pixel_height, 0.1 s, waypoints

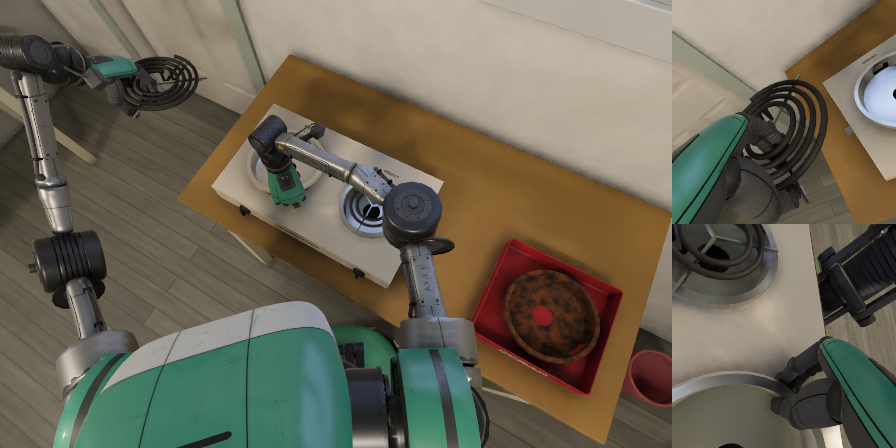R -152 804 389, -15 93 34, 32 37 -87, 0, tips 14 40 125, 23 54 125, 6 54 125, -10 43 55, -22 42 51. L -440 575 484, -6 99 -10, -42 -12 -90, 28, tips 14 -26 123, 24 -74 124, 6 -64 124, -10 -43 56, -22 -42 51. Base. Camera 888, -5 94 34, 100 6 0

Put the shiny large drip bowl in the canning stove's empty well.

R294190085500500499501t500499500i500501500m500501500r500500500l500500500 L140104314500500500485t502480495i498518496m500505498r500500500l500500500 B500500500
